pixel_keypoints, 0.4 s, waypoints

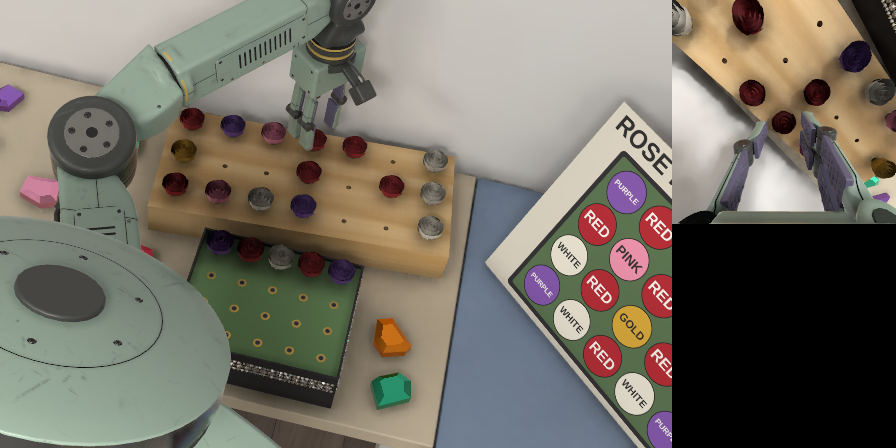R -27 -140 1553, -13 59 79, -77 44 -46, 42. Base. Camera 1261, 13 -59 -79

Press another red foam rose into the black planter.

R489271510496348509461375509 B500500500
